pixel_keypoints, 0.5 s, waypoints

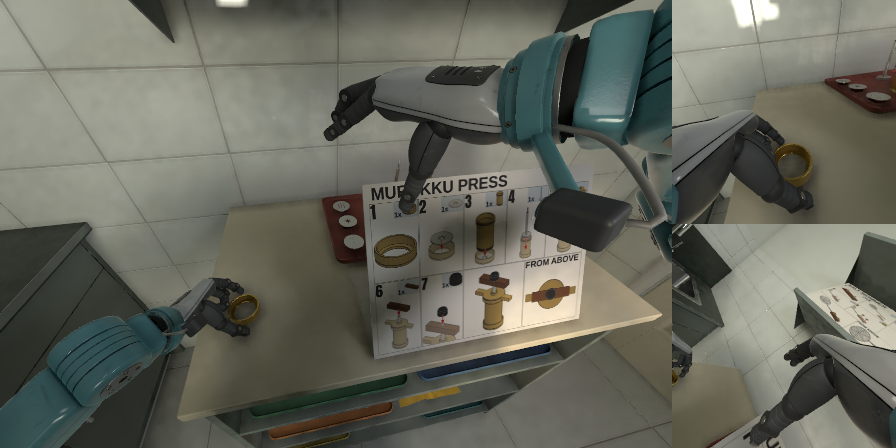R 39 -66 274, -29 36 89, -68 -73 7, 96, tips 15 -12 123, 21 106 124, 4 106 125. L -190 167 483, 52 47 72, 38 63 -68, 55, tips 15 2 124, 15 -92 126, 6 -43 73. Base. Head -10 40. Camera 456, 0 -77 -64

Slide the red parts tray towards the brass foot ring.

Ri500500500m500500500 L380529487420598510427551489t501496500i501500500m500500501 B500500500
